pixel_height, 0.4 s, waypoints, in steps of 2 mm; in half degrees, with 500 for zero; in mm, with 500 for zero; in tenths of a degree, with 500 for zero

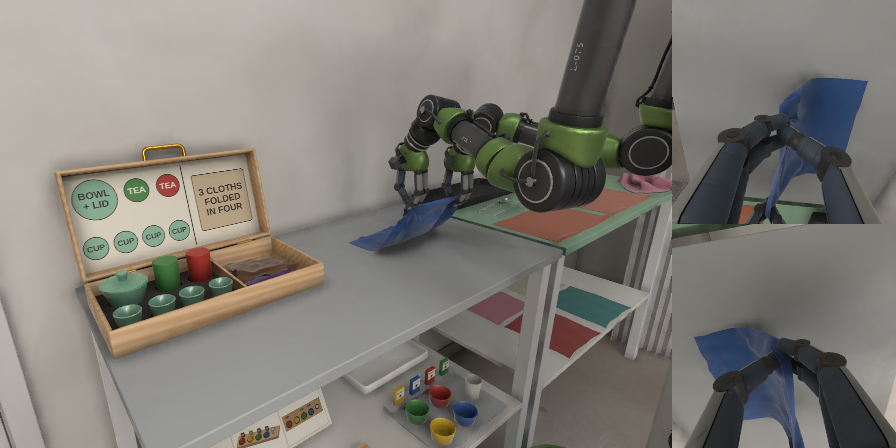R 332 330 1149, 0 100 0, 58 0 -81, 0, tips 0 -5 145, 12 1 147, -12 4 147. L 182 300 1031, 0 100 0, -66 0 75, 0, tips 0 1 144, 12 -5 147, -12 -2 146. Base. Camera 1290, 0 32 95, 100 1 0

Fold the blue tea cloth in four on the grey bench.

R460209470505499503500t500523486i500481490m500480489 L415214483505501504501t500480487i500520490m500515492 B500500500
